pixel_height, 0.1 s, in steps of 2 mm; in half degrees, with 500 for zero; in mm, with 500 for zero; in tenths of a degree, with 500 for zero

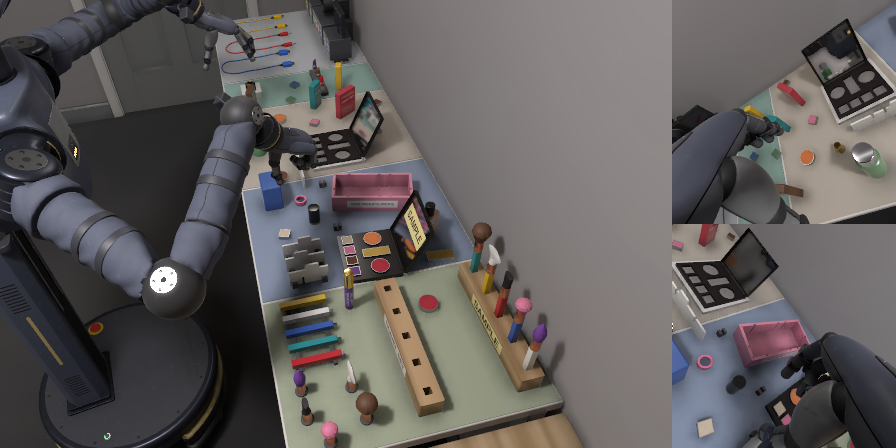R -114 718 881, -2 100 4, 77 -1 64, 34, tips 15 13 124, 16 80 125, 6 44 75, -10 40 66, -22 39 60. L -294 671 1269, 0 100 0, -93 0 -38, 96, tips 15 12 123, 21 -106 124, 4 -106 125, -13 -107 122, -28 -104 102. Base. Camera 1735, -3 70 71, 100 4 0

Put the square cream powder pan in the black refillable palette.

R291181495502484501493t500502500i500497500m500500499r500500500l500500499 L228060532
